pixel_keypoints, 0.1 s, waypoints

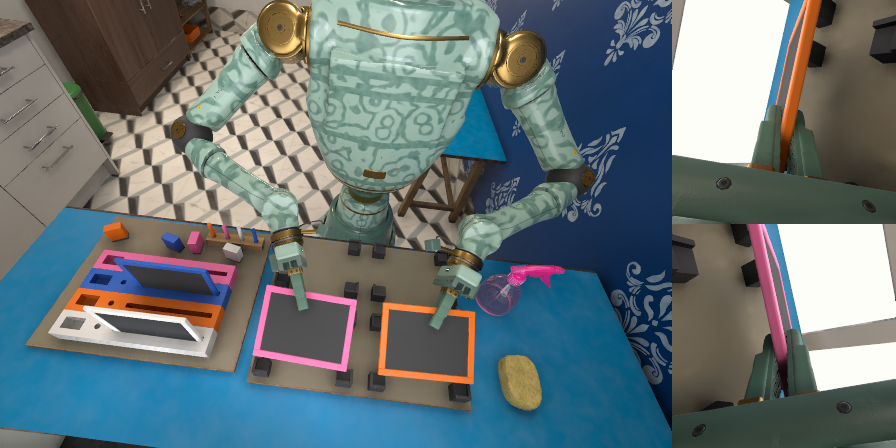R -68 163 632, 26 95 -17, 0 -18 -98, 7. L 202 199 627, -51 85 -16, -3 17 99, 7. Base. Camera 724, 7 -61 -79

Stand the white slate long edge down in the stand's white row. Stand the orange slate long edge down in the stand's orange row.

R447471402464553476462558487 L646511399609582474611589486 B500501500
